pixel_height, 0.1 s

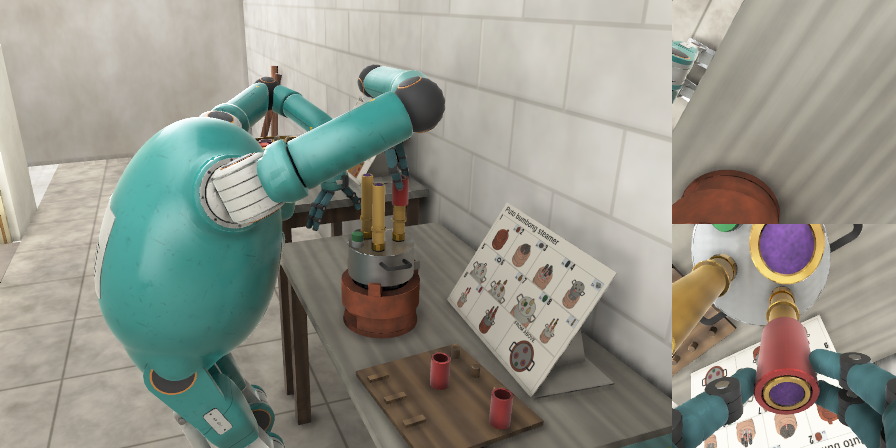R 142 407 1300, 26 97 -3, 19 -2 98, 31, tips 0 -24 146, 12 24 146, -12 24 147. L -11 579 1503, 0 100 2, 67 -1 74, 126, tips 0 95 132, 12 -93 134, -12 -93 134. Base. Camera 769, -1 37 93, 100 2 0

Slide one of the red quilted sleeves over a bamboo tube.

R399189339500500500485t500508498i500493498m500493498 L335218190t500501499i500499500m500499500 B500500500
